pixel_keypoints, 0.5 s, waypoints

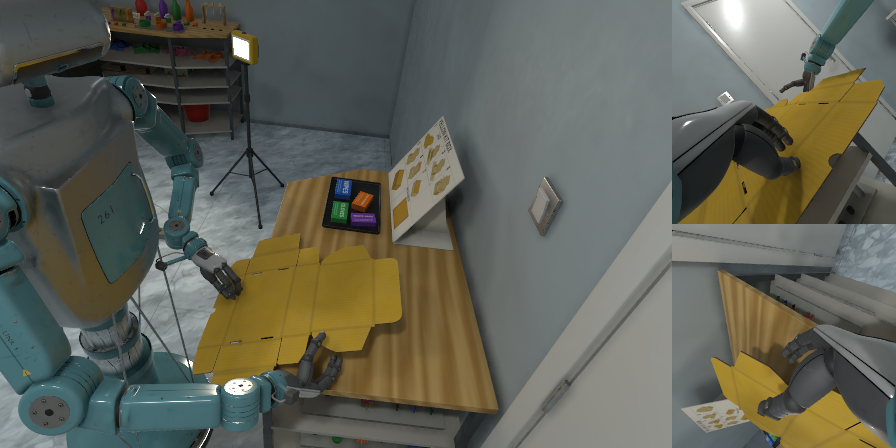R -15 268 858, 53 -64 55, 34 76 56, 74, tips 15 2 124, 21 92 125, 4 91 125. L -275 181 1049, 45 86 22, -69 18 70, 20, tips 15 -29 124, 21 -64 125, 4 -65 125. Base. Camera 818, 9 -78 -62

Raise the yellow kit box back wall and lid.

R469741529492649526507690528t500500500i500500500m500500500 L375532479398593473407589466t500502500i500500500m500500500 B500500500
